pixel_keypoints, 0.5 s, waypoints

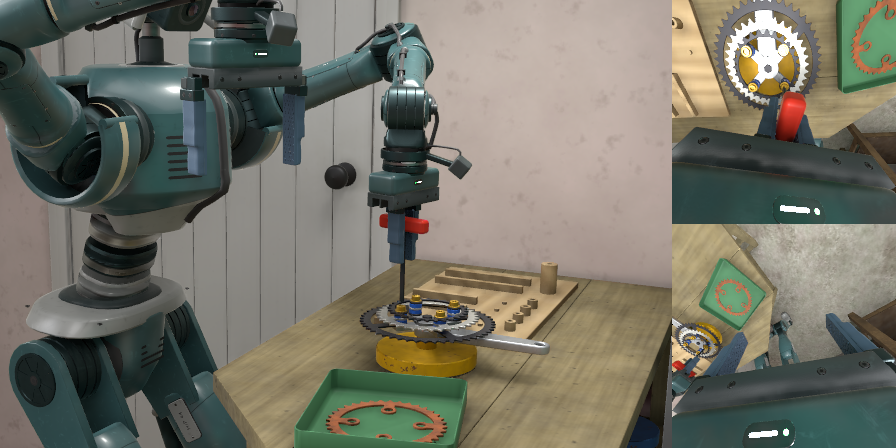R -92 -68 1003, -1 98 21, -74 13 -66, 110. L 96 42 1406, -1 98 20, -65 15 -75, 18. Base. Camera 1339, 1 -98 -20

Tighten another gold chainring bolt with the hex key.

R410224500 L566431502560555507569551497 B500500500
